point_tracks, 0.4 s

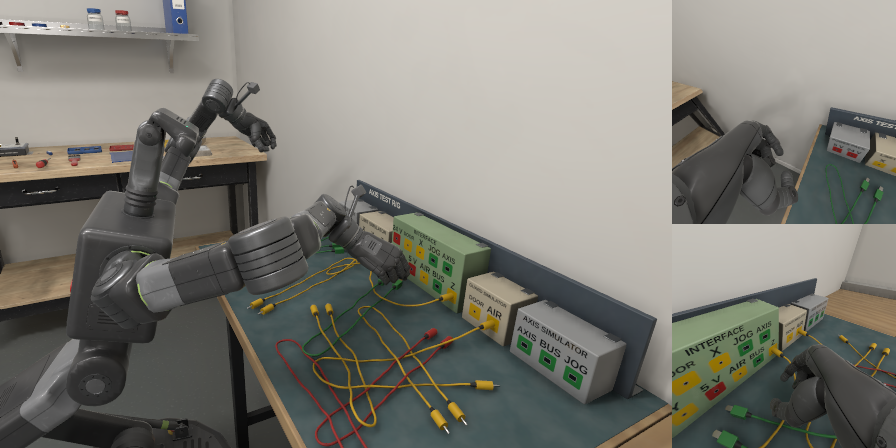R 136 114 993, 37 64 68, 78 19 -60, 16, tips 15 26 124, 15 70 125, 6 44 74, -10 40 66, -22 39 60. L -198 -220 1308, 44 88 18, -29 33 -90, 13, tips 17 -27 106, 17 -67 108, 6 -44 74, -10 -40 66, -21 -39 59. Base. Camera 531, 2 -94 -35
0: (378.3, 240.8, 0.912)
1: (387.2, 270.3, 1.004)
2: (400.6, 274.4, 0.982)
3: (0.015, 0.026, 0.124)
4: (0.015, 0.070, 0.125)
5: (0.006, 0.044, 0.074)
6: (-0.010, 0.040, 0.066)
7: (-0.022, 0.039, 0.060)
10: (251.4, 114.2, 1.286)
11: (267.6, 151.7, 1.293)
12: (272.3, 149.7, 1.323)
13: (0.017, -0.027, 0.106)
14: (0.017, -0.067, 0.108)
15: (0.006, -0.044, 0.074)
16: (-0.010, -0.040, 0.066)
17: (-0.021, -0.039, 0.059)
base: (0.000, 0.000, 0.000)

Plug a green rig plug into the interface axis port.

0: (371.5, 244.6, 0.946)
1: (381.2, 272.6, 1.038)
2: (390.9, 275.2, 1.023)
3: (0.015, 0.027, 0.124)
4: (0.015, 0.067, 0.125)
5: (0.006, 0.043, 0.074)
7: (-0.021, 0.039, 0.060)
10: (251.4, 114.1, 1.286)
11: (267.6, 151.6, 1.293)
12: (272.3, 149.7, 1.323)
13: (0.017, -0.026, 0.106)
17: (-0.022, -0.039, 0.059)
